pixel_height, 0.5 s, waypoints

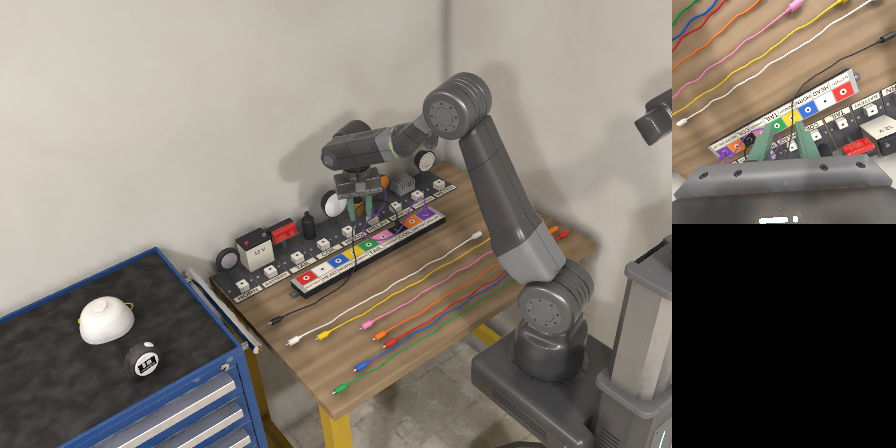R -33 1006 1398, 0 100 6, -98 1 -18, 32. Base. Camera 1205, -6 59 80, 100 9 0

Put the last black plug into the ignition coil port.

R313238193459556503500 B500500500
